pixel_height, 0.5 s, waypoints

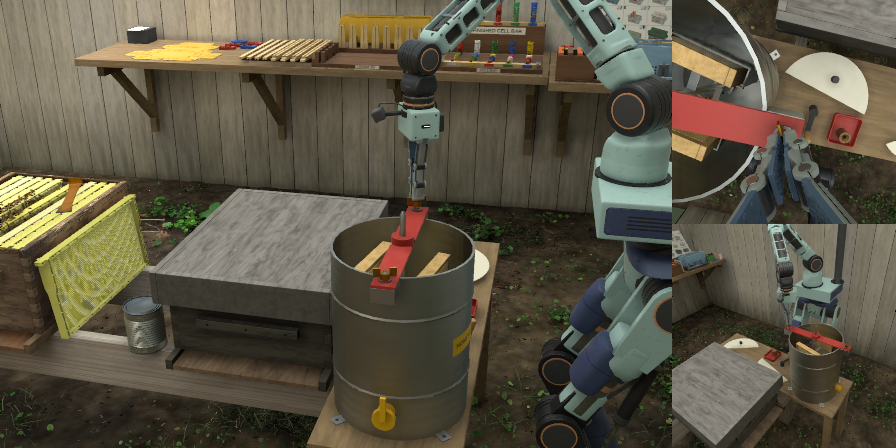R 159 589 1516, 0 100 -1, -22 1 98, 3. Base. Camera 1000, -1 40 92, 100 2 0

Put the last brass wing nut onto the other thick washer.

R416190409501629498497
